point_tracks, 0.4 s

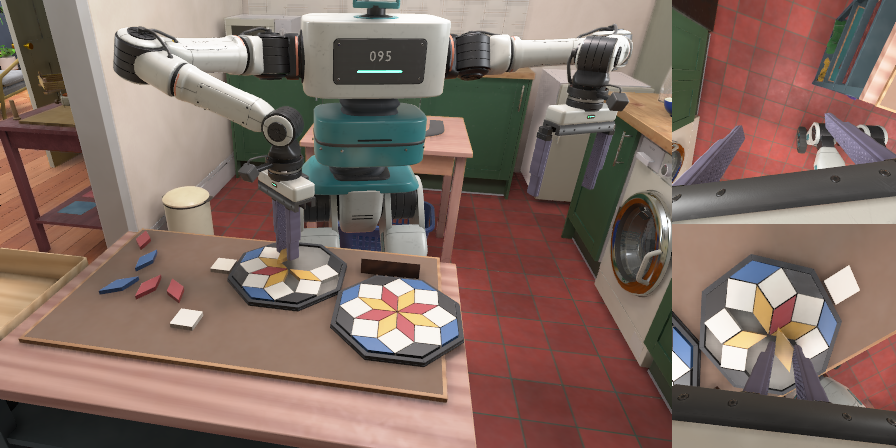R -100 52 946, -2 88 48, -63 -39 67, 28. L 471 -80 958, -2 88 47, -96 12 -27, 128. Base. Camera 545, 1 -88 -48
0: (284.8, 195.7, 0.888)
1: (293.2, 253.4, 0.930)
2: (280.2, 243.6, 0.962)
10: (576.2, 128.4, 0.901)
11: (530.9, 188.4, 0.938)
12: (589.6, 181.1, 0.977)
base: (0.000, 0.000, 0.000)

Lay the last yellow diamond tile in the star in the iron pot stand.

0: (297.4, 197.4, 0.893)
1: (304.4, 254.5, 0.935)
2: (293.5, 245.5, 0.965)
10: (576.1, 128.2, 0.901)
11: (530.8, 188.3, 0.938)
12: (589.5, 181.0, 0.977)
